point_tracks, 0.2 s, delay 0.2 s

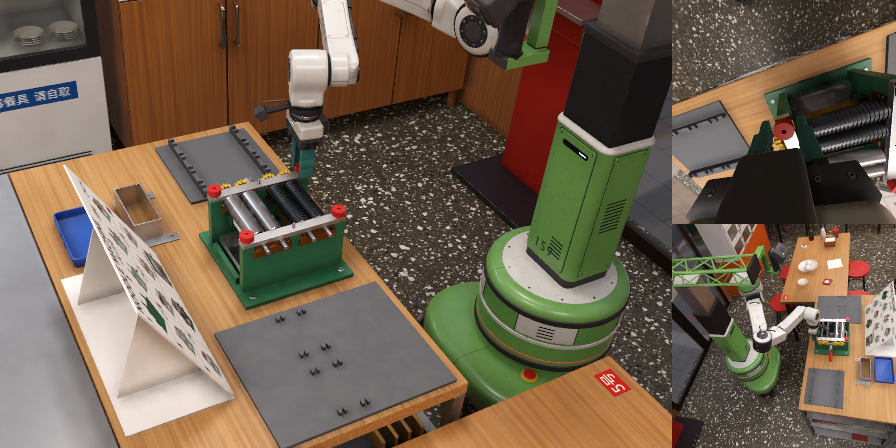R -70 -121 1749, -6 79 62, 34 60 -73, 36. Base. Camera 1953, 6 -79 -61
0: (304.0, 115.3, 1.675)
1: (297.6, 157.8, 1.769)
2: (305.9, 172.3, 1.729)
base: (0.000, 0.000, 0.000)

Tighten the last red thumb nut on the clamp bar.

0: (304.1, 115.1, 1.675)
1: (289.1, 161.8, 1.755)
2: (314.1, 167.8, 1.743)
